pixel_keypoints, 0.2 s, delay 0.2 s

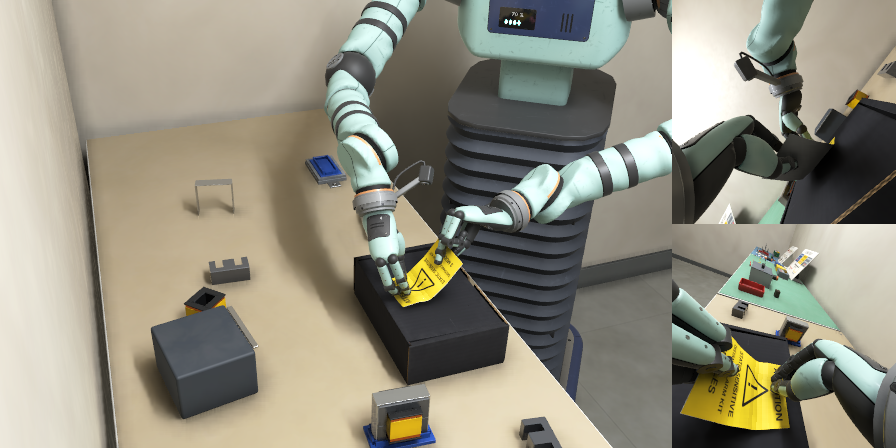R 98 92 1112, 34 84 43, -21 51 -83, 0, tips 13 36 104, 18 44 105, 4 40 104. L 157 52 1118, -54 84 -6, 66 47 59, 0, tips 14 -35 104, 14 -43 105, 5 -38 52. Base. Camera 1542, -1 -86 -52

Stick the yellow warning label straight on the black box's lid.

R543494507569589507567601507t501511496i499493497m500499500 L647453502610560503602551503t501490497i502511495m500500500 B500500500
